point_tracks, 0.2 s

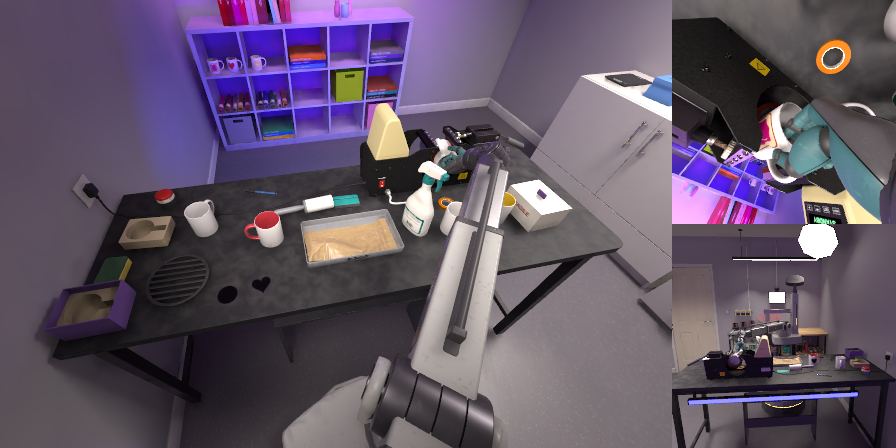R 407 -261 1009, -21 -73 65, -9 67 73, 0, tips 15 38 121, 23 52 120, 9 53 122, -8 29 70, -16 30 60. Base. Camera 757, 0 -67 -75
0: (465.1, 170.9, 0.932)
1: (449.2, 148.1, 1.002)
2: (447.1, 152.9, 1.017)
3: (0.015, 0.038, 0.121)
4: (0.023, 0.052, 0.120)
5: (0.009, 0.053, 0.122)
6: (-0.008, 0.029, 0.070)
7: (-0.016, 0.030, 0.060)
base: (0.000, 0.000, 0.000)

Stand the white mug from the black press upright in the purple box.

0: (468.6, 175.2, 0.917)
1: (452.2, 151.7, 0.987)
2: (450.0, 156.5, 1.002)
3: (0.018, 0.061, 0.110)
4: (0.021, 0.042, 0.116)
5: (0.005, 0.040, 0.116)
6: (-0.008, 0.028, 0.066)
7: (-0.016, 0.030, 0.059)
